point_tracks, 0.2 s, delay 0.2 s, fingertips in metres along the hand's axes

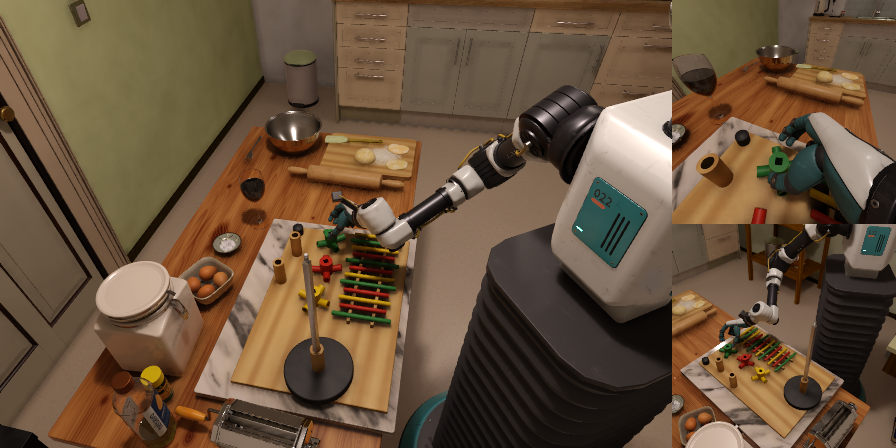R -9 9 1255, -55 56 62, 11 -69 72, 50, tips 15 14 125, 23 80 126, 6 79 125, -10 40 66, -21 39 59. Base. Camera 1712, -3 -73 -69
0: (355.9, 201.3, 1.180)
1: (330.3, 234.8, 1.230)
2: (333.1, 217.9, 1.280)
3 thumb: (0.015, 0.014, 0.125)
4 index: (0.023, 0.080, 0.126)
5 middle: (0.006, 0.079, 0.125)
6 ring: (-0.010, 0.040, 0.066)
7 little: (-0.021, 0.039, 0.059)
base: (0.000, 0.000, 0.000)

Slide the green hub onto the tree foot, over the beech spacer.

0: (354.7, 205.4, 1.191)
1: (329.5, 238.5, 1.241)
2: (332.5, 221.7, 1.291)
5 middle: (0.006, 0.080, 0.125)
6 ring: (-0.010, 0.040, 0.065)
